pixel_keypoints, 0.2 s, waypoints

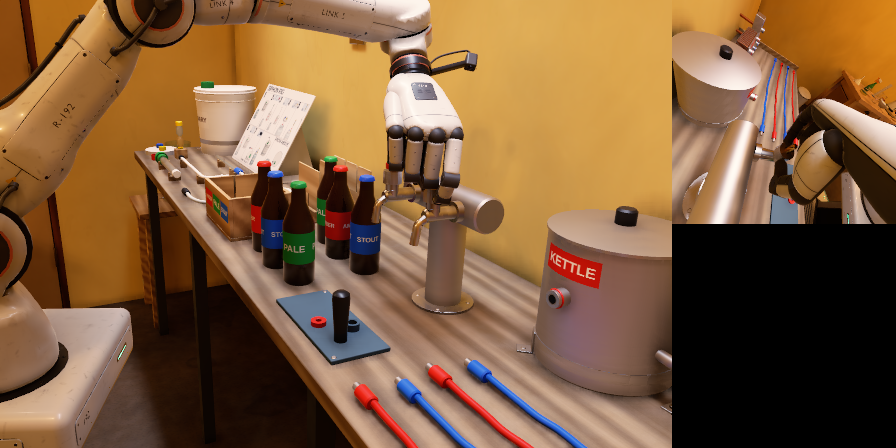R 147 -35 928, -2 95 31, 15 31 -94, 18, tips 24 38 154, 25 91 157, 9 64 89, -14 59 80, -31 59 72. Base. Camera 467, 1 -95 -31

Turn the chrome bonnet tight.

R600349497584461494606469502t500498500i499505500m500498514r500498511l501497508 B499500500
